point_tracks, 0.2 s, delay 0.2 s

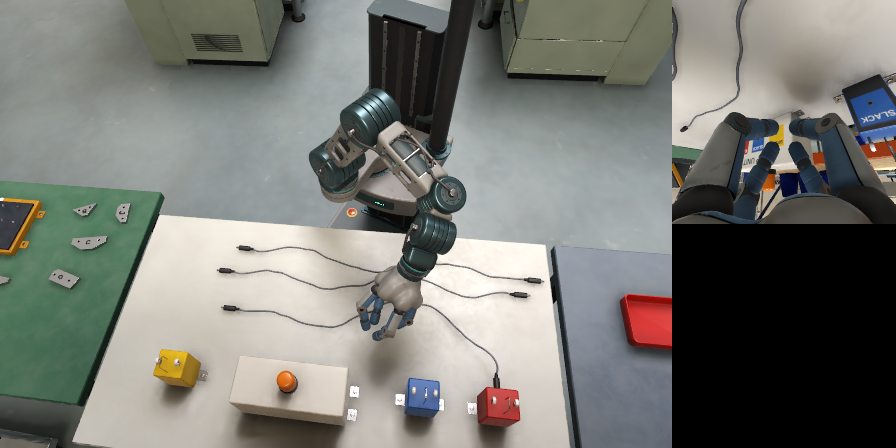R 91 227 1007, -38 80 47, 6 53 -85, 26, tips 0 -23 157, 22 0 158, 0 22 158, -22 0 158. Base. Camera 1100, -7 -52 -85
0: (399.8, 285.6, 0.950)
1: (374.5, 318.0, 1.026)
2: (377.3, 332.9, 0.987)
3: (0.000, -0.023, 0.157)
4: (0.022, 0.000, 0.158)
5: (0.000, 0.022, 0.158)
6: (-0.022, 0.000, 0.158)
base: (0.000, 0.000, 0.000)

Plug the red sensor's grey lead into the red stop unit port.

0: (357.3, 280.0, 0.965)
1: (333.4, 308.2, 1.046)
2: (331.5, 322.7, 1.008)
